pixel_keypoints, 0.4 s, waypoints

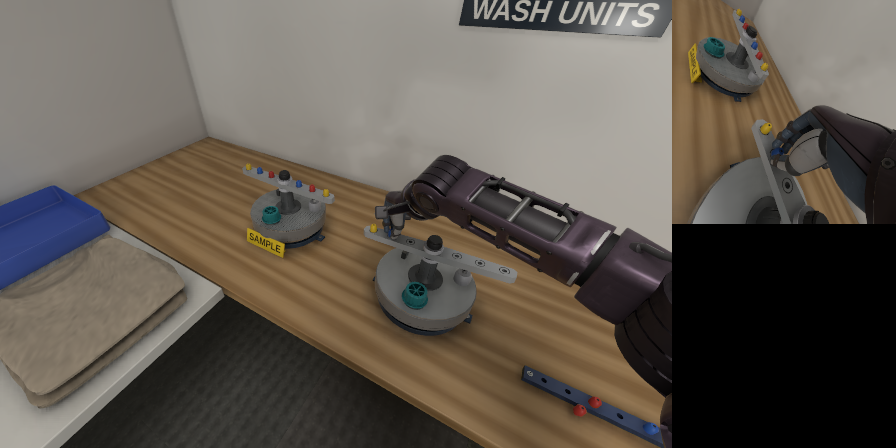R 110 13 589, -3 73 68, -15 -68 72, 7, tips 13 28 105, 20 47 106, 5 49 105, -9 36 47, -18 35 43. Base. Camera 538, 0 -78 -63

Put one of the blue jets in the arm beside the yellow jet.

R568417478559505477554488485t500504500i500500500m500499500r500498508l500498507 B500500500
